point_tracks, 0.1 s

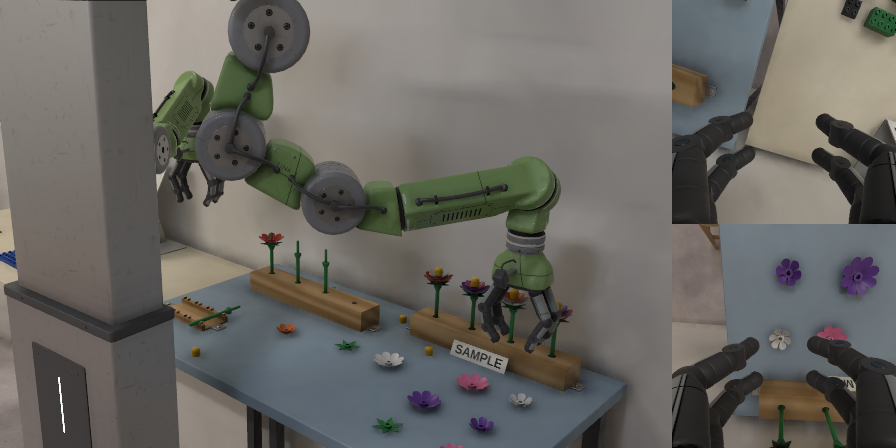R 296 183 1266, -2 96 29, -80 -19 57, 43, tips 18 -30 147, 18 29 146, -18 29 146, -18 -29 146. L -331 -64 1853, -1 96 29, -91 -13 39, 57, tips 18 36 146, 18 -36 147, -18 -36 146, -18 36 146. Base. Camera 1453, 1 -96 -29
0: (522.3, 265.5, 1.232)
1: (534.2, 339.9, 1.248)
2: (498.3, 329.5, 1.284)
3: (0.018, -0.030, 0.147)
4: (0.018, 0.029, 0.146)
5: (-0.018, 0.029, 0.146)
6: (-0.018, -0.029, 0.146)
10: (194.6, 146.8, 1.818)
11: (183.3, 194.4, 1.868)
12: (210.2, 198.1, 1.838)
13: (0.018, 0.036, 0.146)
14: (0.018, -0.036, 0.147)
15: (-0.018, -0.036, 0.146)
16: (-0.018, 0.036, 0.146)
base: (0.000, 0.000, 0.000)

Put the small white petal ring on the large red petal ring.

0: (523.5, 288.6, 1.238)
1: (536.2, 361.2, 1.259)
2: (498.6, 352.4, 1.287)
4: (0.018, 0.030, 0.146)
5: (-0.018, 0.030, 0.146)
6: (-0.018, -0.030, 0.146)
10: (194.8, 146.9, 1.819)
11: (183.5, 194.5, 1.868)
12: (210.4, 198.2, 1.838)
14: (0.018, -0.037, 0.147)
